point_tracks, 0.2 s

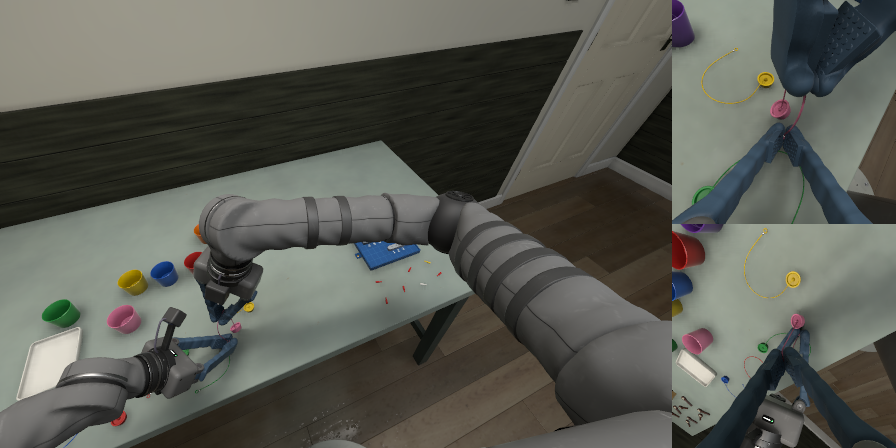R -223 176 558, -34 69 63, 92 39 7, 0. L -234 260 620, 40 11 91, 81 42 -41, 0. Camera 648, 0 -69 -72
0: (226.8, 278.3, 0.482)
1: (215.7, 311.4, 0.557)
2: (225.4, 315.2, 0.559)
10: (177.0, 360.7, 0.511)
11: (230.2, 345.6, 0.615)
12: (224.1, 340.1, 0.624)

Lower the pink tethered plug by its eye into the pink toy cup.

0: (232.2, 275.9, 0.487)
1: (220.5, 309.1, 0.563)
2: (230.0, 312.8, 0.564)
10: (176.9, 360.7, 0.511)
11: (230.1, 345.5, 0.615)
12: (224.0, 340.1, 0.624)
